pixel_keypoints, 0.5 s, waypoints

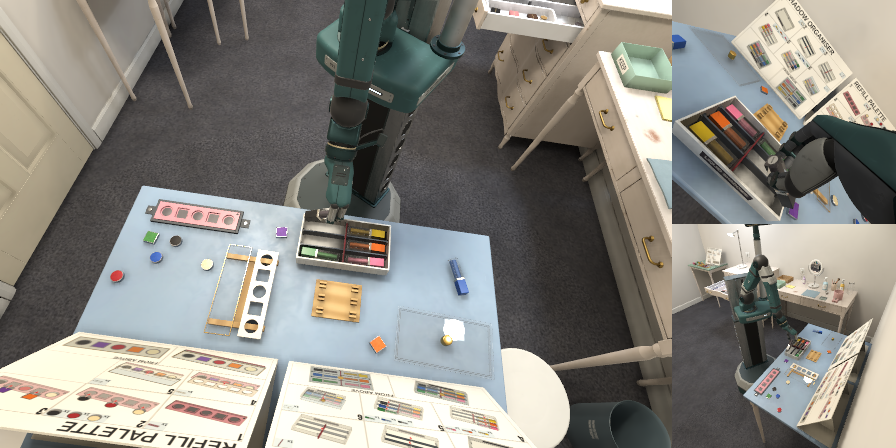R -2 -29 807, -16 48 86, -8 86 -50, 16, tips 15 30 124, 21 61 126, 4 61 125. Base. Camera 1599, 9 -47 -88

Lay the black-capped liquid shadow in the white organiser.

R507434503498476496497487505t500507498i500495499m500497498 B500500500
